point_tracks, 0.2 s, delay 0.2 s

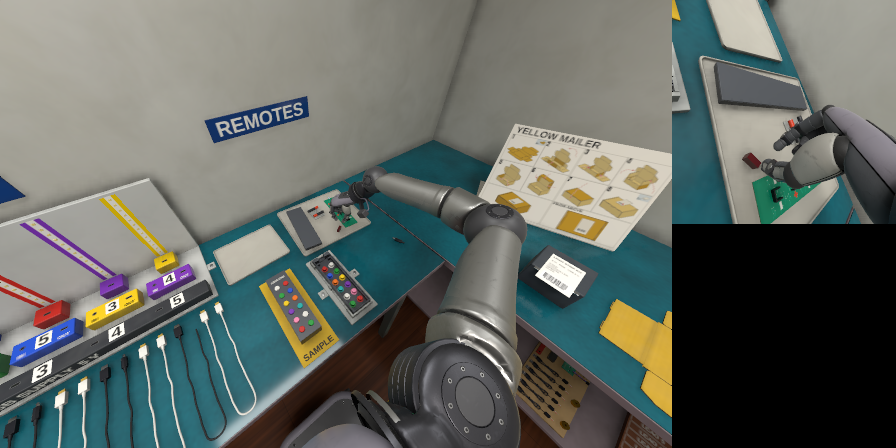R 12 -16 742, 0 69 73, -92 -29 28, 6, tips 13 26 104, 13 53 105, 6 37 62, -8 34 56. Base. Head -36 47. Camera 591, 0 -68 -73
0: (339.1, 189.2, 0.655)
1: (342.4, 219.1, 0.739)
2: (335.1, 216.9, 0.746)
3: (0.013, 0.026, 0.104)
4: (0.013, 0.053, 0.105)
5: (0.006, 0.037, 0.062)
6: (-0.008, 0.034, 0.056)
base: (0.000, 0.000, 0.000)
head: (-0.630, 0.817)

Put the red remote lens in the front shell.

0: (338.8, 192.3, 0.663)
1: (342.0, 221.5, 0.747)
2: (334.9, 219.3, 0.754)
5: (0.006, 0.037, 0.061)
